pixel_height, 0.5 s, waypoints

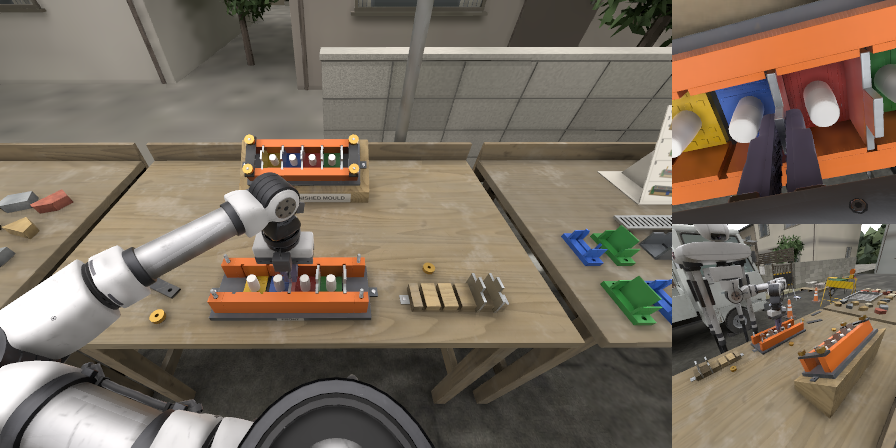R -101 496 333, 0 100 0, 100 0 0, 6. Base. Head 0 45. Camera 571, 0 71 71, 100 0 0

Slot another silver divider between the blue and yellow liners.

R290275075500500500515 B500500500 E498500
